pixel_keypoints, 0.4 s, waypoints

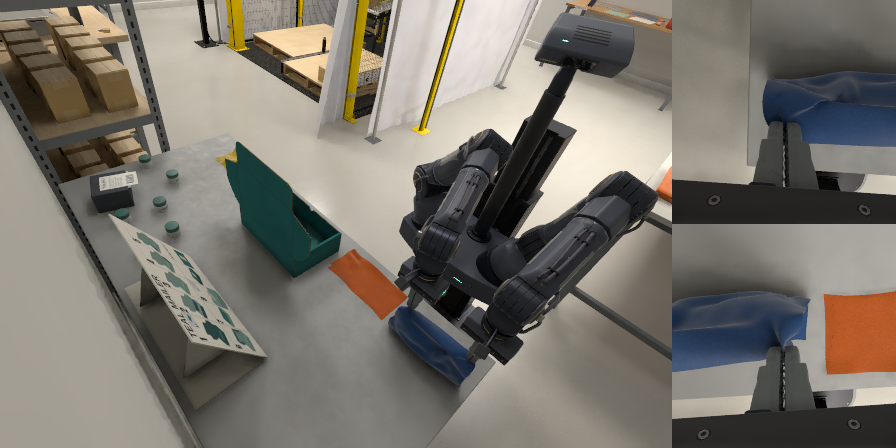R 197 201 911, -10 72 69, -67 -56 49, 2. L 317 303 822, -11 71 70, -66 -57 48, 2. Base. Camera 885, 10 -72 -69

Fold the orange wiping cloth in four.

R583563449573612457568606453 L658651441633690445639697449 B500500500
